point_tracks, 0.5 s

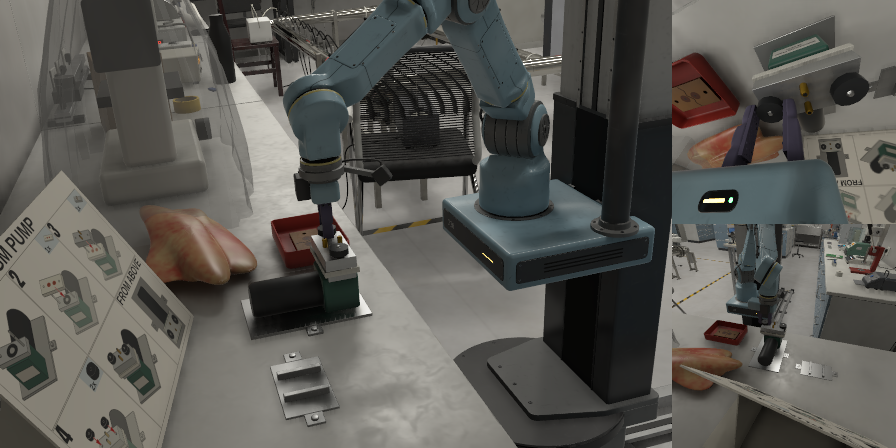R -13 8 1118, 9 92 39, 15 38 -91, 28. Camera 570, -8 -91 -40
0: (319.4, 155.6, 1.071)
1: (324.6, 222.7, 1.140)
2: (328.8, 234.4, 1.096)

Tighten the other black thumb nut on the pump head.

0: (309.6, 155.2, 1.077)
1: (322.7, 225.7, 1.129)
2: (312.0, 229.4, 1.120)
